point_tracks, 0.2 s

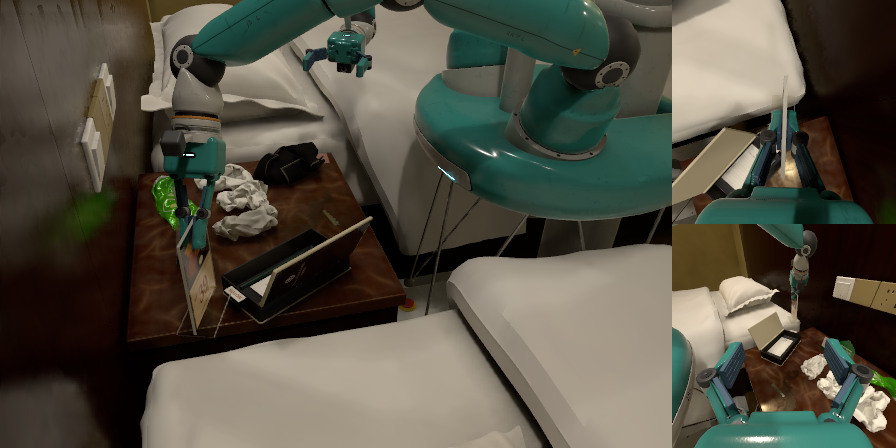R -8 -301 1114, -27 60 -76, -96 -17 21, 96. L -193 18 775, -4 100 6, -100 -5 8, 3. Camera 608, 0 -83 -56
0: (346.5, 45.3, 1.205)
1: (360.0, 71.0, 1.102)
2: (302.5, 64.4, 1.126)
10: (194.6, 147.3, 0.768)
11: (183.7, 236.3, 0.776)
12: (200.5, 237.1, 0.774)

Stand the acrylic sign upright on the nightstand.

0: (346.5, 45.3, 1.205)
1: (360.0, 71.0, 1.102)
2: (302.4, 64.4, 1.126)
10: (188.6, 135.1, 0.811)
11: (176.8, 219.0, 0.821)
12: (190.3, 220.2, 0.818)
